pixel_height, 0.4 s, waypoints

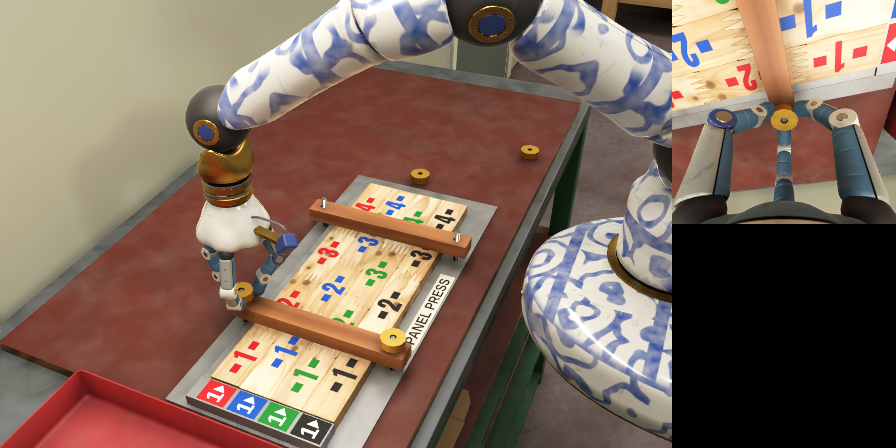R -145 650 770, 0 100 0, -93 0 -36, 26, tips 0 -20 146, 19 9 146, -19 11 146. Base. Camera 722, -2 58 81, 100 3 0

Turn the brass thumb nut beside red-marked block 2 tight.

R240289072500604500485t500515493i480493490m518488490 B500500500
